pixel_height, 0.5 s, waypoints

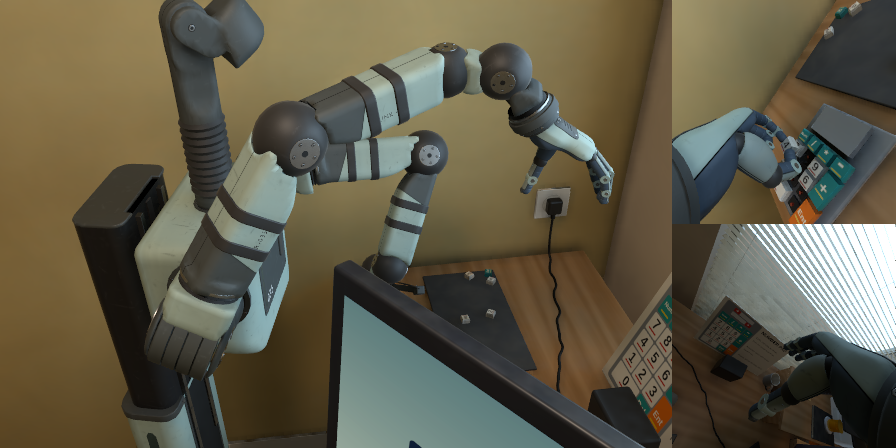R 290 501 802, 0 100 0, 99 0 -16, 81, tips 13 -10 103, 18 89 104, 3 90 105, -11 90 102. L 63 1020 1163, 2 100 -1, -9 -1 -100, 6, tips 14 -26 90, 15 -51 91, 5 -38 53, -8 -36 47. Base. Camera 1065, -3 56 83, 100 6 0

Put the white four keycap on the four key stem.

R562188565 L380306040500479500494t502493498i501505498m500500500r500499499 B500500500
